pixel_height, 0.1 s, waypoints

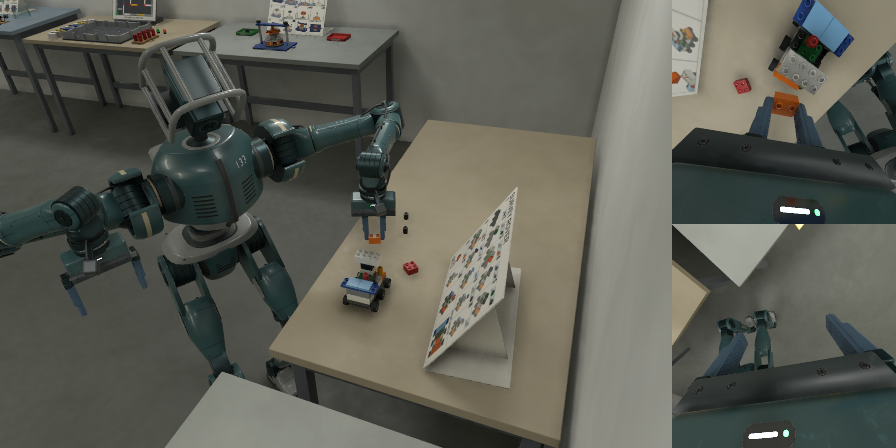R -496 691 782, 0 100 0, -81 0 -58, 110. L 41 832 1124, 0 100 0, -100 0 8, 30. Base. Camera 996, -4 58 82, 100 7 0

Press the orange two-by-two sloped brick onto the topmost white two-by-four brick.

R112294305 L370237168500519500470 B500500500
